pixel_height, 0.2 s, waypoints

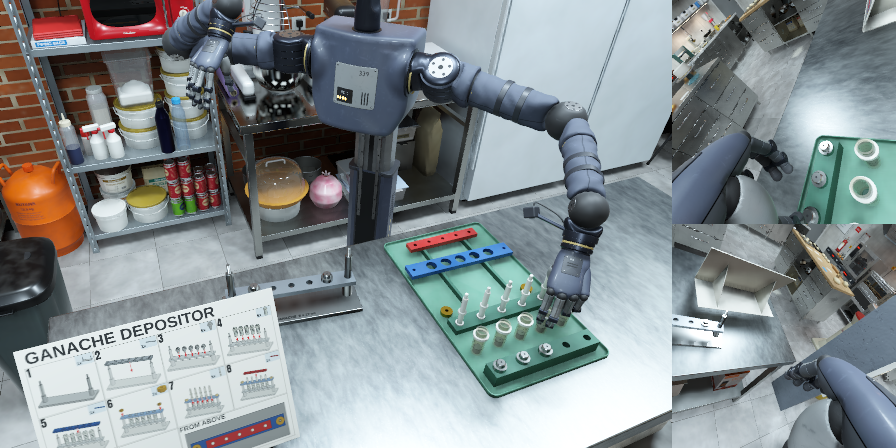R -287 511 1201, 0 100 0, -40 0 -92, 96, tips 15 -12 123, 21 106 124, 4 106 125, -13 107 122, -28 104 102. L 454 757 715, -1 100 0, 41 0 91, 41, tips 15 -19 124, 24 -75 125, 6 -75 125, -10 -40 66, -22 -40 59. Base. Camera 914, 1 60 80, 100 -2 0

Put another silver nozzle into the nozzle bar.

R217095402t500500500 L554324124500503500499t500500500i500499500m500501500r500500499l501500499 B500500500
